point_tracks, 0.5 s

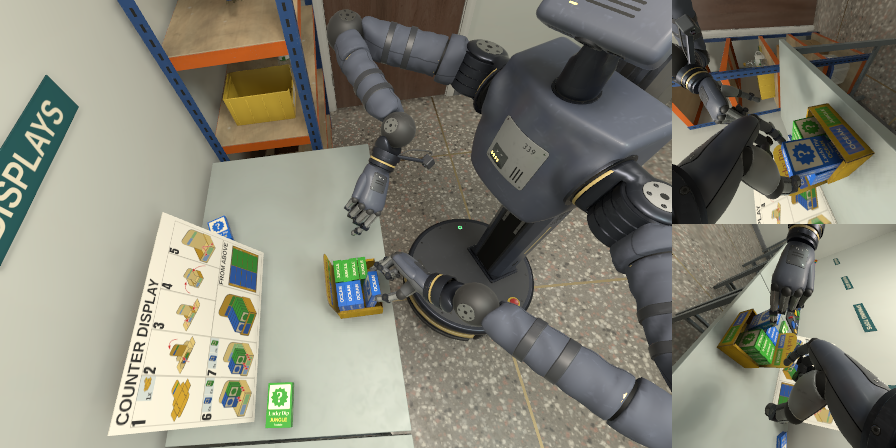R 48 -15 767, -46 48 75, -7 82 -56, 44, tips 15 7 124, 15 87 125, 6 44 74, -10 40 66, -21 39 59. L 94 130 716, -75 40 53, 11 86 -49, 35, tips 15 -12 124, 15 -79 125, 6 -45 63, -10 -43 56, -22 -41 51. Base. Camera 829, -11 -49 -87
0: (383.7, 188.9, 0.677)
1: (355.6, 206.1, 0.785)
2: (354.7, 227.7, 0.749)
3: (0.015, 0.007, 0.124)
4: (0.015, 0.087, 0.125)
5: (0.006, 0.044, 0.074)
6: (-0.010, 0.040, 0.066)
7: (-0.021, 0.039, 0.059)
10: (424.7, 263.3, 0.652)
11: (378.9, 292.8, 0.702)
12: (374.7, 269.6, 0.729)
13: (0.015, -0.012, 0.124)
14: (0.015, -0.079, 0.125)
15: (0.006, -0.045, 0.063)
16: (-0.010, -0.043, 0.056)
17: (-0.022, -0.041, 0.051)
base: (0.000, 0.000, 0.000)

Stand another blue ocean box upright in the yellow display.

0: (383.7, 189.0, 0.676)
1: (355.6, 206.3, 0.784)
2: (354.8, 227.7, 0.749)
4: (0.015, 0.086, 0.125)
5: (0.006, 0.044, 0.073)
6: (-0.010, 0.041, 0.066)
10: (420.3, 271.3, 0.687)
11: (376.3, 295.6, 0.741)
12: (373.5, 279.5, 0.761)
13: (0.016, -0.022, 0.124)
14: (0.016, -0.070, 0.125)
16: (-0.010, -0.044, 0.055)
17: (-0.021, -0.041, 0.051)
